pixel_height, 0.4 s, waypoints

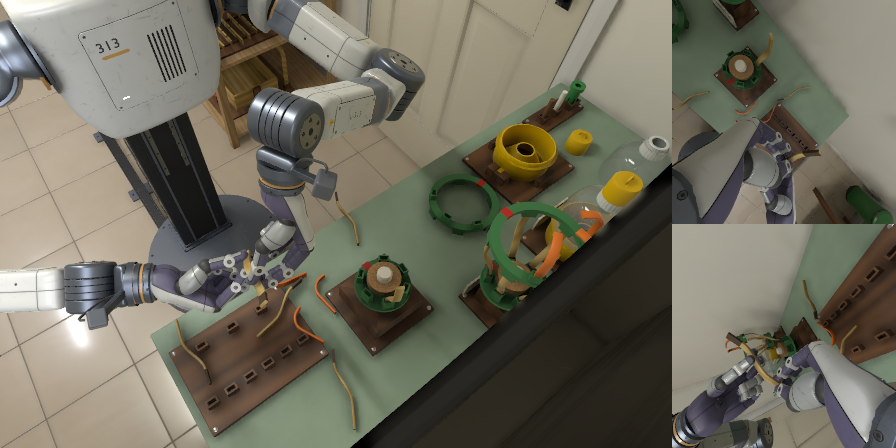R -137 612 322, 80 -35 50, 57 71 -42, 0, tips 15 41 123, 24 53 126, 6 53 125, -10 43 56, -22 41 51. L -107 580 277, -61 52 -60, -60 -80 -8, 0, tips 15 -40 123, 23 -53 125, 6 -52 125, -10 -43 56, -22 -42 51. Base. Camera 812, 0 85 53, 100 0 0

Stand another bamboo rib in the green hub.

R243259200t510550461i492469481m497474481r500500500l501500501 L257278231500500500503t500504500i500496500m500496500r500500500l501500501 B500500500
